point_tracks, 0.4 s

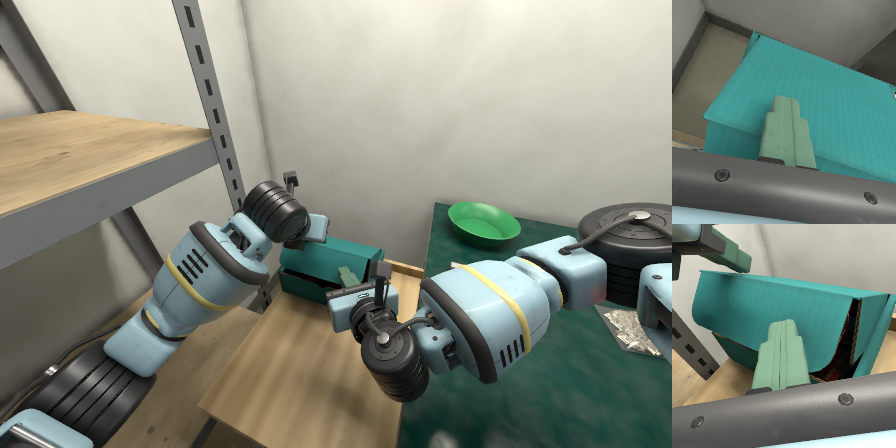R 17 101 493, -28 -33 90, 96 -18 23, 0. L -59 25 563, 15 21 97, 98 13 -18, 0. Base. Head -8 36. Camera 525, 0 -81 -59
0: (366.5, 312.3, 0.385)
1: (338.5, 274.1, 0.491)
2: (347.9, 271.9, 0.496)
10: (293.3, 223.0, 0.447)
11: (313.8, 234.4, 0.561)
12: (305.5, 233.2, 0.565)
base: (0.000, 0.000, 0.000)
head: (-0.137, 0.630)

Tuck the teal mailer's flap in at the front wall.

0: (367.1, 312.1, 0.401)
1: (338.9, 275.4, 0.507)
2: (349.9, 272.8, 0.512)
10: (293.2, 223.3, 0.447)
11: (313.7, 234.5, 0.562)
12: (305.4, 233.4, 0.565)
